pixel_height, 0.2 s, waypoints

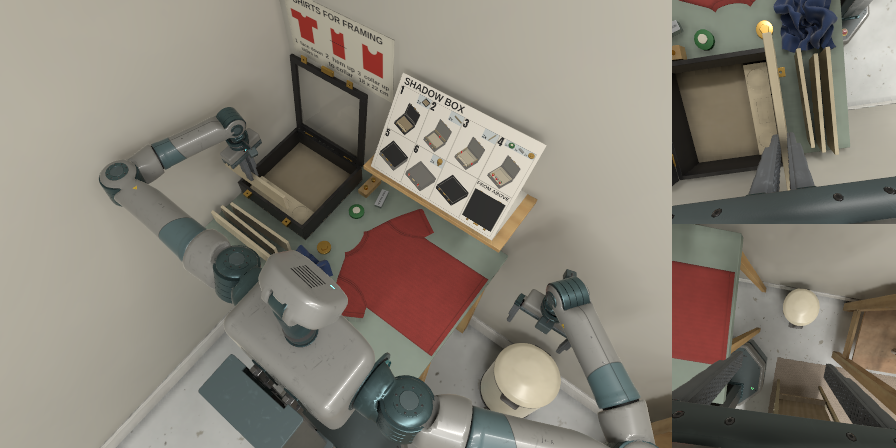R 411 1286 382, 0 100 0, 78 0 -63, 128. L -397 1307 949, 0 100 0, -64 0 -76, 11. Base. Camera 1565, -8 87 49, 100 9 0

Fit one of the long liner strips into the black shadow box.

R535331279 L254176244500500500489 B500500500
